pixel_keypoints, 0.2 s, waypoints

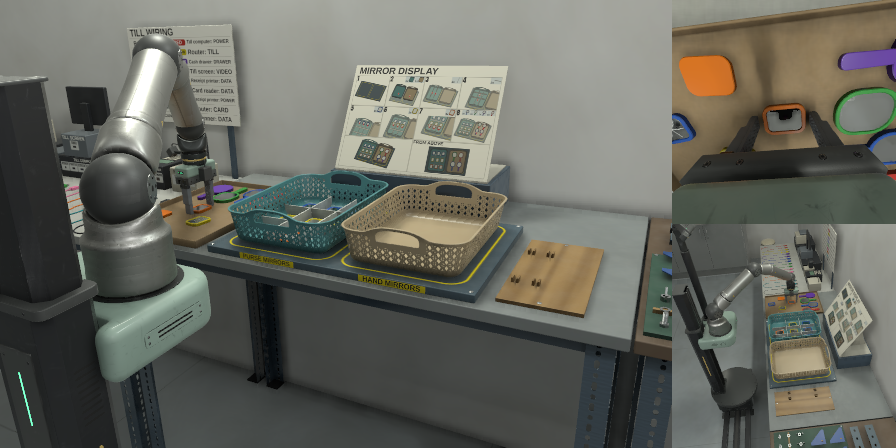R -376 -51 1629, 4 94 33, 50 -31 81, 72. Base. Camera 479, -4 -94 -33

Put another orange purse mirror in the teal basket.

R359408500354476505373465496
